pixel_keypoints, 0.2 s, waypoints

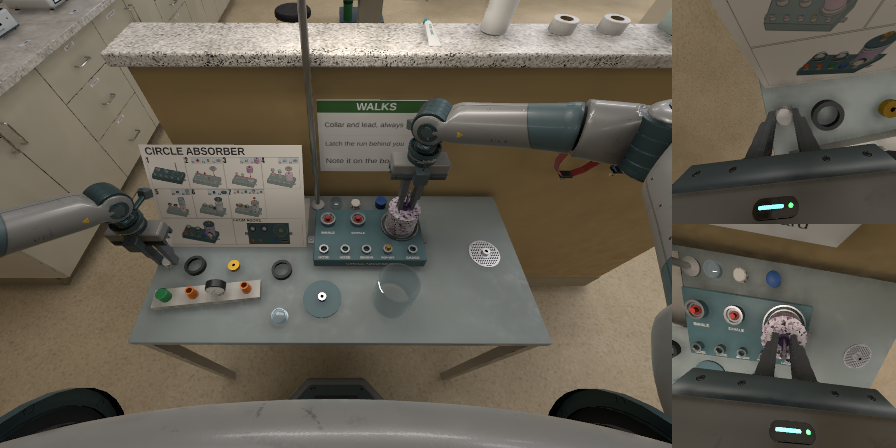R 191 -54 776, -1 57 82, 100 0 0, 20. L -484 103 814, 0 57 82, 100 0 0, 31. Base. Head 0 55. Camera 749, 0 -57 -82

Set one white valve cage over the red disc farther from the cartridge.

R579422501563469501575469501 L309518495338551495324551495 B500500500
